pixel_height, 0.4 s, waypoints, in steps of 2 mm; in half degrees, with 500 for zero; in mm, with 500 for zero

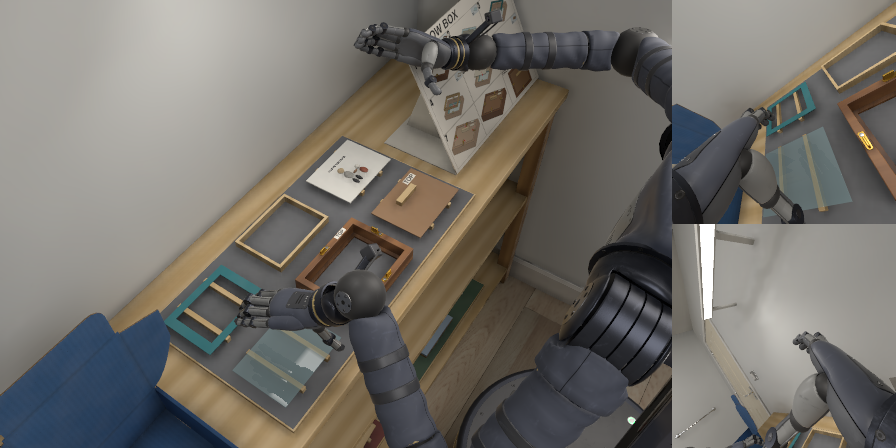R 82 675 944, -49 -1 -87, -78 -44 45, 96, tips 15 -36 106, 21 130 107, 4 130 108, -13 131 105, -31 125 83. L -111 914 546, -13 99 -1, 91 11 -41, 96, tips 15 37 106, 21 -130 107, 4 -130 108, -13 -130 105, -31 -125 83. Camera 1789, -3 76 65, 100 4 0

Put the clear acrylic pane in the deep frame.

R396066557t500500500i500500500m500499500r500500500l500500499 L304314436491522490500t500500500i500501501l500500499
